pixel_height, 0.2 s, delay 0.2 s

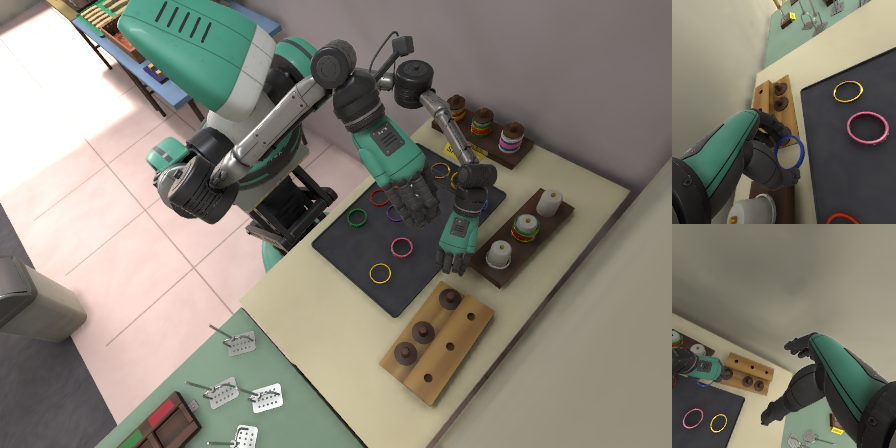R 11 514 355, 0 100 0, 62 0 -79, 96, tips 15 -12 123, 21 106 124, 4 106 125, -13 107 122, -28 104 102. L 104 898 414, -1 100 0, 44 1 90, 53, tips 15 -12 124, 21 -80 126, 4 -81 125, -13 -75 122, -28 -90 109. Base. Camera 985, -17 85 50, 98 20 0

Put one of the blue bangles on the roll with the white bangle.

R405188472 L487242130500475500485t500496500i500503500m500501500r500499500l500500500 B500500500
